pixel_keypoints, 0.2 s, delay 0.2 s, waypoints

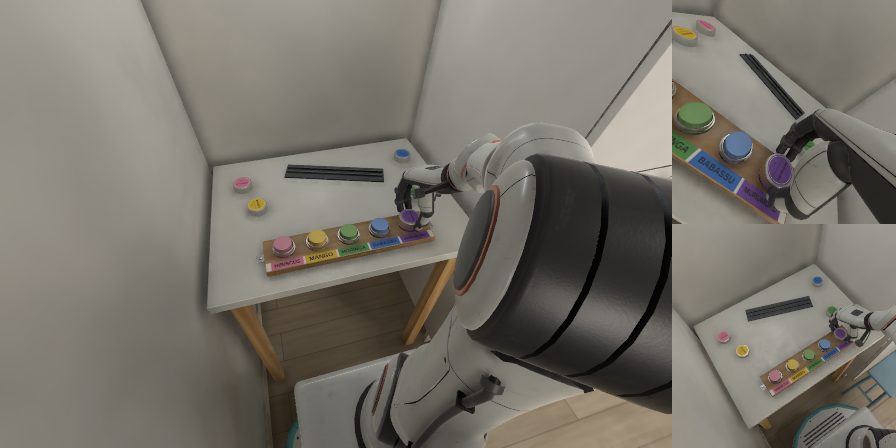R 207 -24 778, 0 67 74, -29 -71 64, 55, tips 21 28 177, 34 105 178, 9 105 178, -14 60 80, -31 59 72. Camera 622, 0 -67 -74

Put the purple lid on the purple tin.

R584433497581501494568470501t500497500i500503500m500502500r500499503l501499503
